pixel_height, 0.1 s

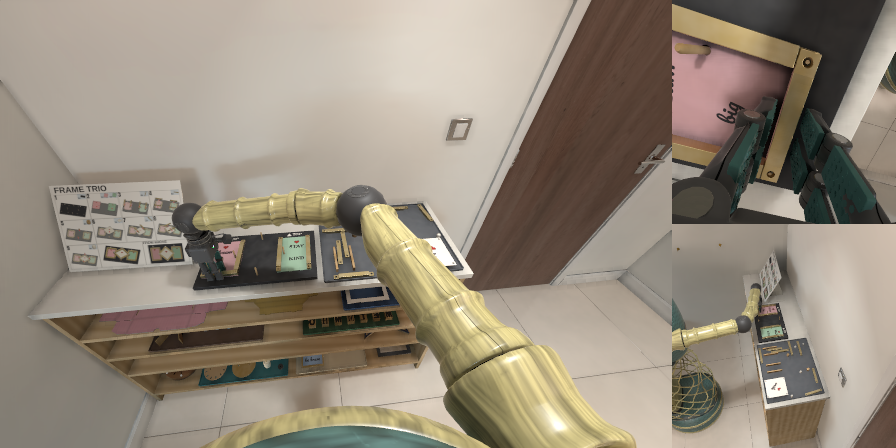R -404 679 551, 0 100 0, 12 0 -99, 25. Base. Head -9 40. Camera 719, 0 65 76, 100 0 0

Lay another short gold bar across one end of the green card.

R215270042500500500500 B500500500 E500500
